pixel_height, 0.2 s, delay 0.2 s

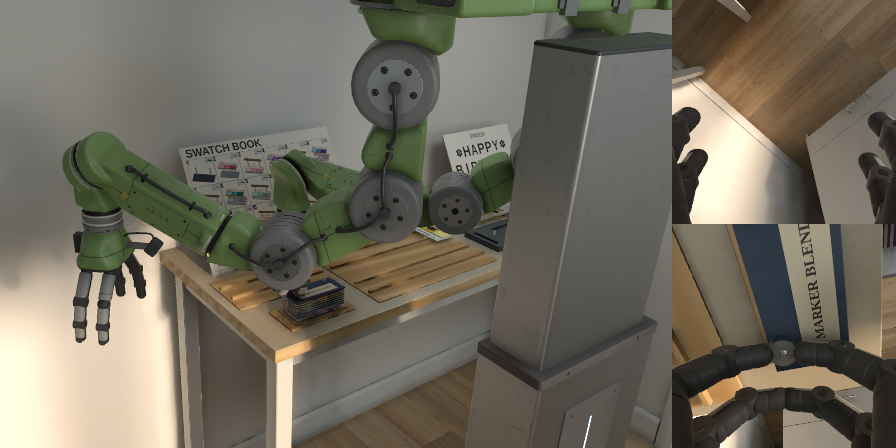R -77 661 1201, -6 100 -3, 43 0 -90, 13, tips 18 -14 130, 18 14 130, -18 5 129, -18 -5 129. L -338 567 946, 0 100 0, -13 0 -99, 126, tips 18 72 147, 18 -72 147, -18 -71 147, -18 71 147. Base. Camera 711, 2 39 92, 100 -4 0

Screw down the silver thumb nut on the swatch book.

R283291049501514500487t499500500i500499500m500499500r500501500 L112310144500500500500t500500500i500500500m500500500r500500500 B500500500
